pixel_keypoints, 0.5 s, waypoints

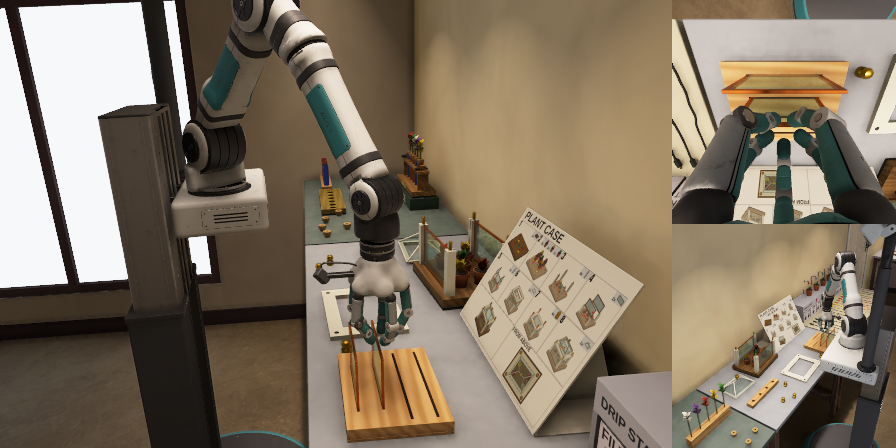R 78 195 917, 5 95 31, 77 -23 60, 24, tips 0 -20 147, 19 -6 146, 12 17 147, -12 16 146, -20 -7 147. Base. Camera 1430, -5 -95 -31

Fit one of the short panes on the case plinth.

R541588510536683512549673506t500505500i495501500m497496500r503496500l505502500 B500500500
